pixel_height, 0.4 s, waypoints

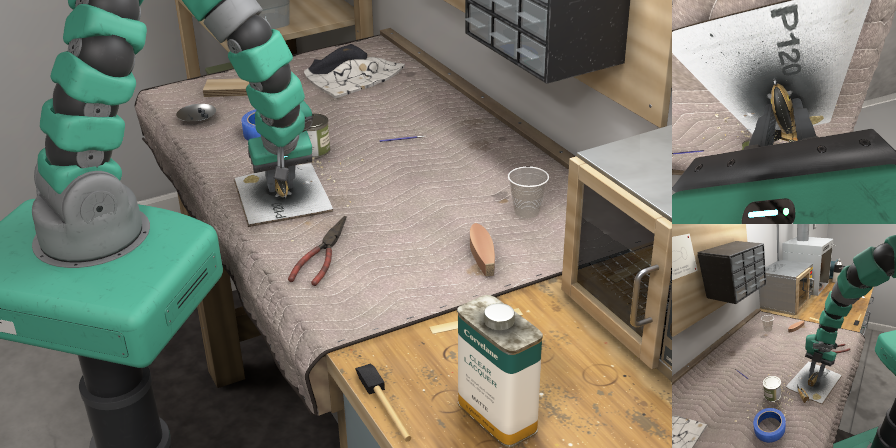R -171 953 1685, -10 92 38, -96 0 -27, 25. Camera 980, -4 53 85, 100 7 0

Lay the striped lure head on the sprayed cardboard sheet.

R280183024500500500519
